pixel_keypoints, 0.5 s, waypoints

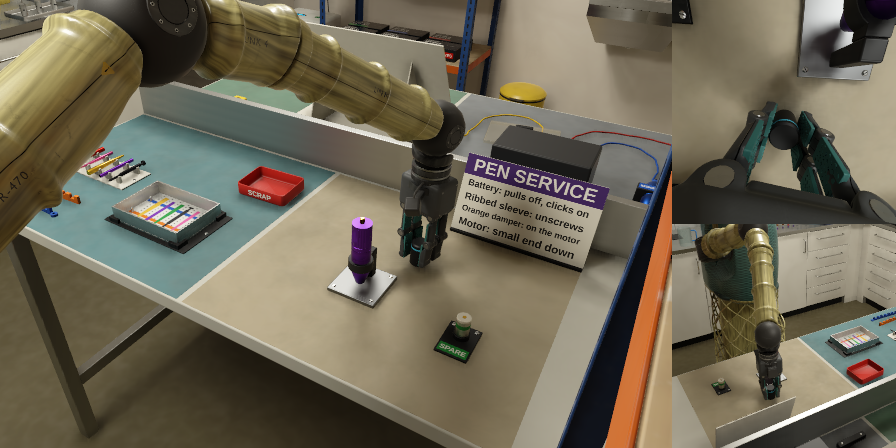R 150 43 999, -3 83 56, -71 -41 58, 30. Base. Camera 632, 1 -83 -56

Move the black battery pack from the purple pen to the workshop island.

R590452504592545506574531501 B500500500
